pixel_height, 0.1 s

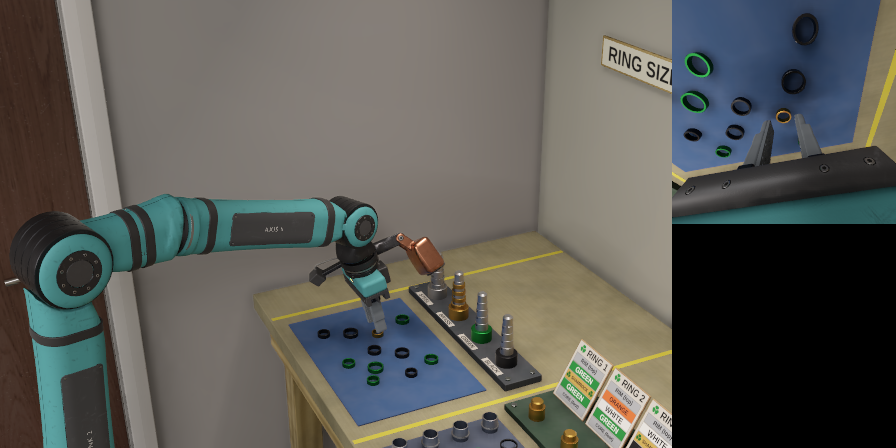R 34 966 1608, 20 98 8, -37 0 93, 31. Camera 999, -2 43 90, 100 4 0

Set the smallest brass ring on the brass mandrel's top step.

R375325021
